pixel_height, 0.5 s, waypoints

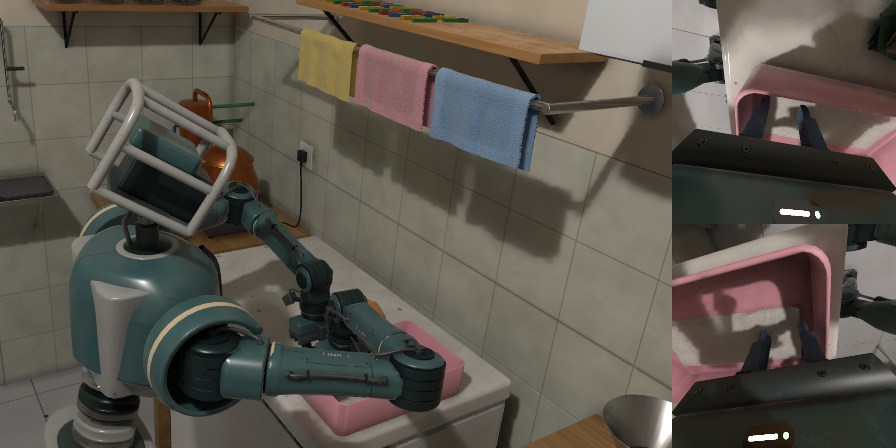R 71 869 1198, -1 99 13, -84 6 -54, 39. L 28 871 1273, 11 99 -7, 85 -5 53, 39. Base. Camera 927, 3 39 92, 100 -8 0

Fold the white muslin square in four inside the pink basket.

R336389048500501500500 L317368045 B500500500
